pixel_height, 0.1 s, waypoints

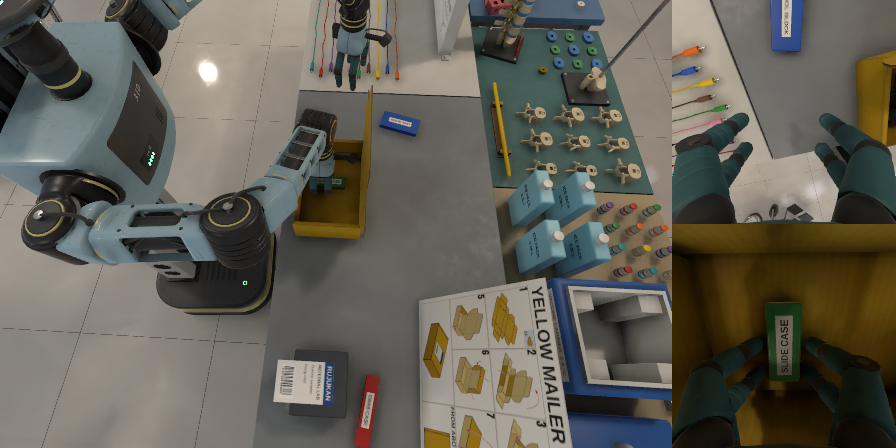R -41 807 474, 0 100 0, -6 0 -100, 43, tips 19 -29 131, 19 30 131, -19 30 131, -19 -30 131. L 35 676 725, 0 100 0, -33 0 -95, 72, tips 19 44 131, 19 -44 131, -19 -44 131, -19 44 131. Base. Camera 825, -1 92 40, 100 1 0

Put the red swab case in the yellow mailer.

R322177034500500500501t500500500i500501500m500501500r500499500 L350071150500500500501t500500500i500500500m500500500r500500500 B500500500
